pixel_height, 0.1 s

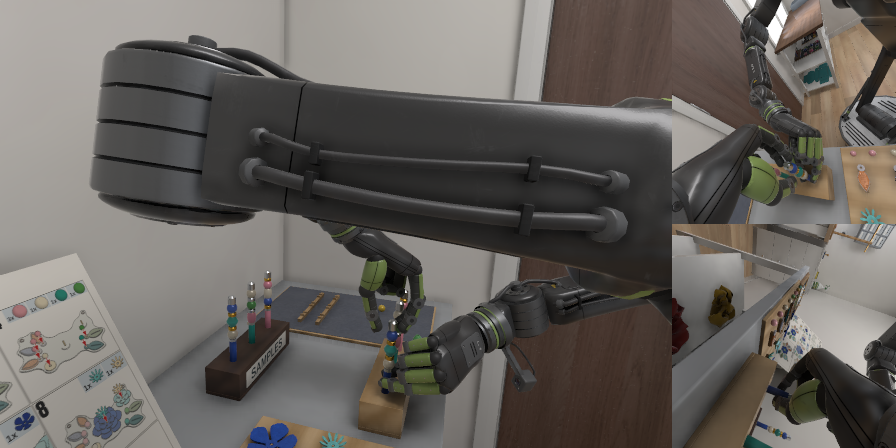R 86 334 525, -89 37 27, -29 -1 -96, 0, tips 15 36 124, 16 57 125, 7 45 63, -10 43 56, -22 42 51. L 81 249 527, -1 100 -2, -97 -1 -24, 20, tips 15 -30 124, 24 -64 125, 6 -65 125, -10 -39 64, -22 -39 59. Base. Camera 404, 1 21 98, 100 -3 0

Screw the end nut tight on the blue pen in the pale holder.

R389376070t503515495i503487495m500499501r500499500l501500501 L389320155501453501499t500501500i500500500m500499500r500499501l501500501 B500500500
